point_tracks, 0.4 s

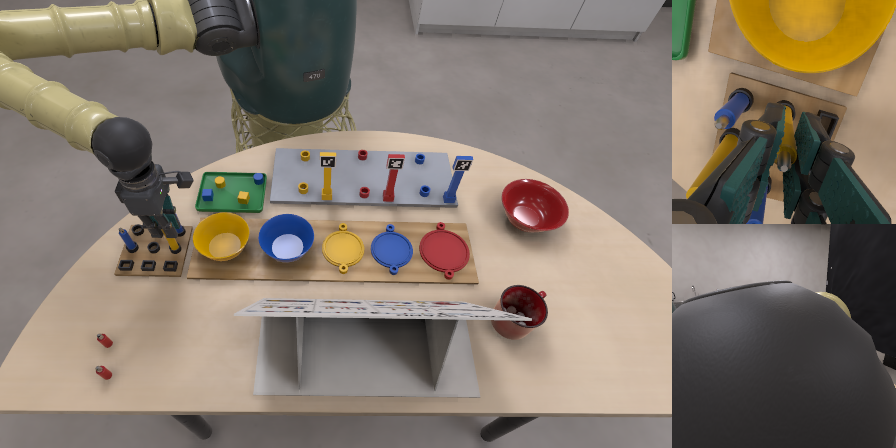R -353 5 881, -4 58 81, 0 81 -58, 11. Camera 827, 4 -58 -81
0: (144.4, 187.8, 0.783)
1: (165.2, 219.4, 0.890)
2: (161.6, 231.9, 0.872)

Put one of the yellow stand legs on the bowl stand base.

0: (143.1, 185.9, 0.779)
1: (163.6, 220.2, 0.882)
2: (161.3, 228.2, 0.871)
